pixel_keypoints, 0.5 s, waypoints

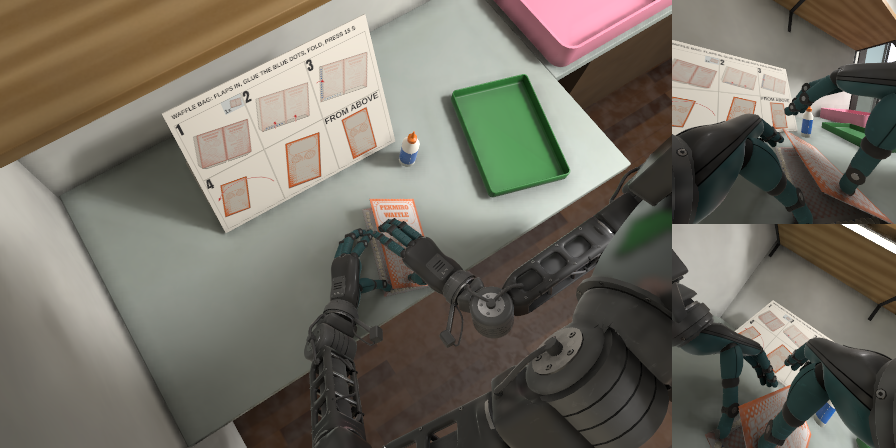R 117 61 1165, -40 -11 91, -57 -75 -34, 96, tips 15 -12 123, 21 106 124, 4 107 125, -13 107 121. L 79 74 1213, 58 -24 78, 33 94 4, 96, tips 19 12 121, 21 -104 125, 4 -106 125, -13 -107 122. Base. Camera 2070, 0 -35 -94

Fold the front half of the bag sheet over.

R588563510572580508539515510t500499500i500500500m500500500r500500500 L505584503548596504530516502t487502498i500498499m500500500r500500500
